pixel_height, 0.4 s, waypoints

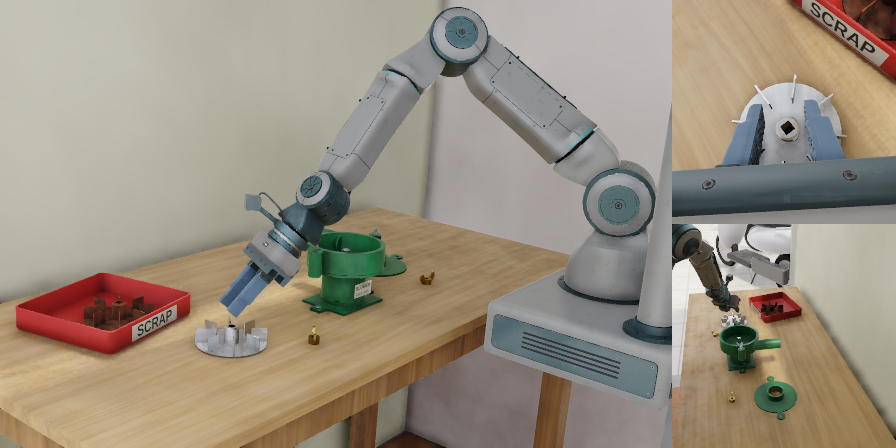R -136 504 1338, -61 75 -26, -39 1 92, 33. Base. Camera 574, 2 26 97, 100 -6 0

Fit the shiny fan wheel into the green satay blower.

R231327026500504500500 B500500500
